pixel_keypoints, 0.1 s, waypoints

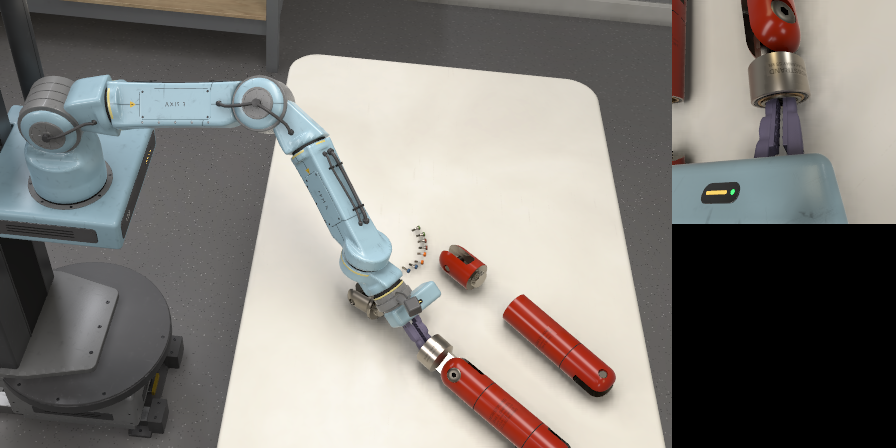R 159 216 1554, 55 83 5, -75 52 -41, 5. Base. Camera 1317, 6 -67 -74

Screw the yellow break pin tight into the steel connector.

R564584512592674503584680495 B500500500
